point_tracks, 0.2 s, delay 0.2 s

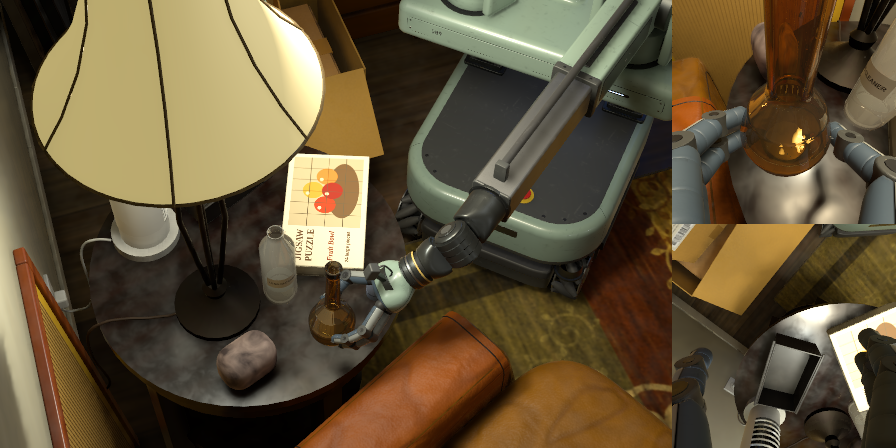R -148 -299 2023, 1 57 82, 90 36 -26, 126, tips 0 -75 146, 12 74 147, -12 74 147. L 1 160 1876, -80 52 30, -29 -77 57, 68, tips 0 46 146, 12 -39 147, -12 -40 147. Camera 2279, -1 -57 -82
0: (248.5, 9.2, 1.925)
1: (218.0, 44.8, 2.042)
2: (289.0, 70.8, 2.004)
3: (0.000, -0.075, 0.146)
4: (0.012, 0.074, 0.147)
5: (-0.012, 0.074, 0.147)
10: (393.9, 282.2, 1.840)
11: (328.0, 296.9, 1.901)
12: (343.1, 340.2, 1.851)
13: (0.000, 0.046, 0.146)
14: (0.012, -0.039, 0.147)
15: (-0.012, -0.040, 0.147)

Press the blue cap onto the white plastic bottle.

0: (248.6, 9.1, 1.925)
1: (218.0, 44.6, 2.042)
2: (289.0, 70.7, 2.004)
10: (394.7, 287.0, 1.853)
11: (329.9, 303.9, 1.909)
12: (342.4, 340.2, 1.868)
13: (0.000, 0.016, 0.140)
14: (0.012, -0.018, 0.143)
15: (-0.012, -0.019, 0.143)
